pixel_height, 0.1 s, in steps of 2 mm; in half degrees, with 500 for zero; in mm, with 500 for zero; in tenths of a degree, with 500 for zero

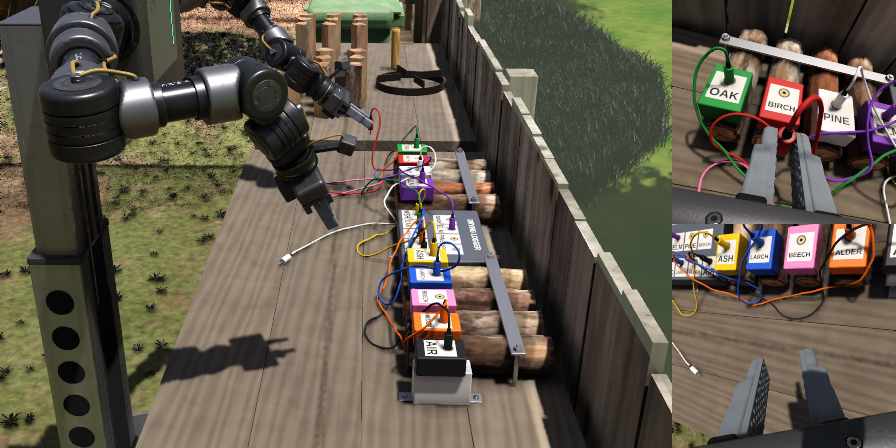R -16 556 1252, 35 85 40, 30 30 -90, 27. L 79 652 2057, 81 58 -3, -3 0 -100, 13. Base. Camera 1701, 0 42 91, 100 0 0

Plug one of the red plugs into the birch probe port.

R327214573 L372121524500500500487 B500500500
